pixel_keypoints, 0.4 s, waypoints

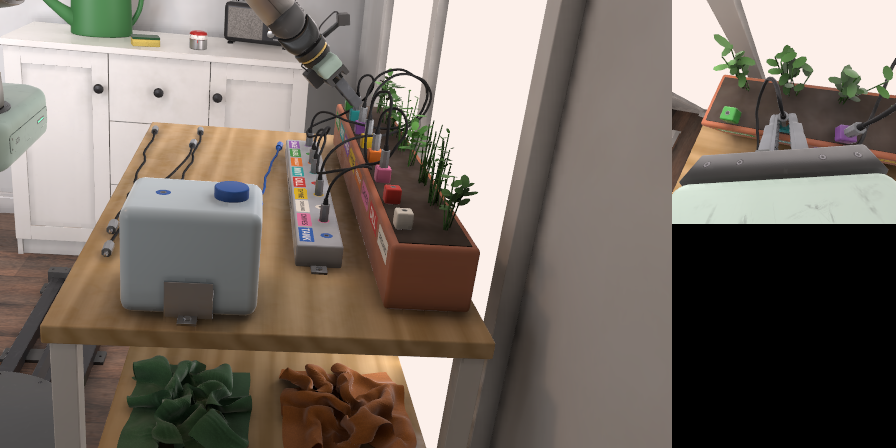R 36 -257 1527, 60 62 50, 33 38 -87, 14. Base. Camera 470, 10 -92 -37

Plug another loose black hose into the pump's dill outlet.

R480248499512308503519316495 B500500500
